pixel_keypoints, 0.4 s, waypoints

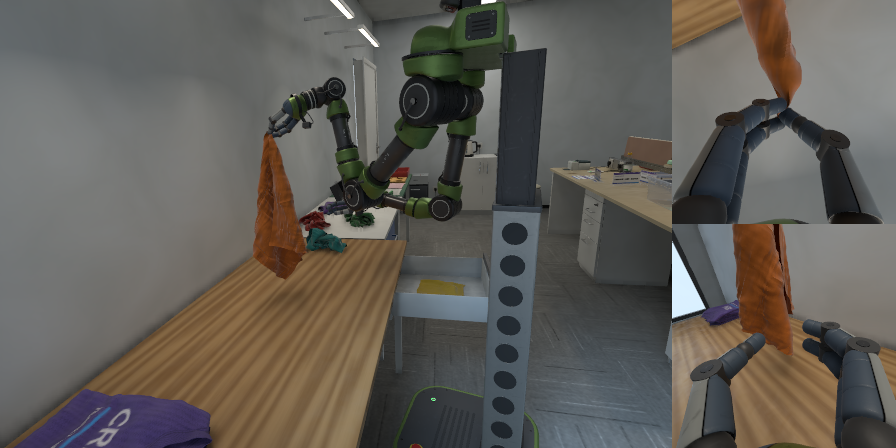R -9 -50 1464, -85 27 -46, -51 -20 83, 41, tips 0 -30 146, 12 28 147, -12 28 147. L -211 -307 1235, -74 56 39, -50 -6 -87, 0, tips 0 3 145, 12 -6 146, -12 -5 146. Base. Camera 1411, -6 -96 -27

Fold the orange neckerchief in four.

R514473504494486501486483500t500500500i500500500m500500500 L461324500t500478486i500517491m500517491 B500500500
